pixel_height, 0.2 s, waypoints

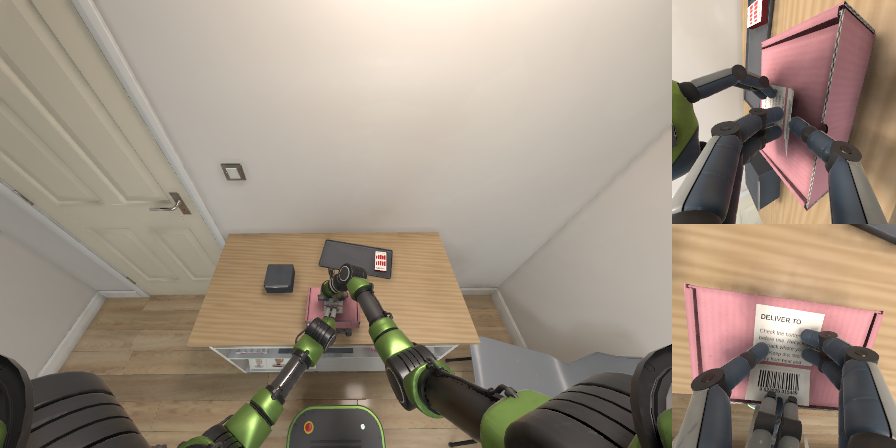R -12 939 434, 1 99 17, 98 -4 20, 35, tips 0 -25 145, 12 26 147, -12 27 147. L -12 929 369, 17 57 81, -3 82 -57, 6, tips 0 14 147, 12 -9 147, -12 -9 146. Base. Camera 1032, 0 74 67, 100 0 0

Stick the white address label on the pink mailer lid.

R333298082500500499506t500493502i500499500m500497500 L332314103500500500507t500503498i500495500m500496500 B500500500
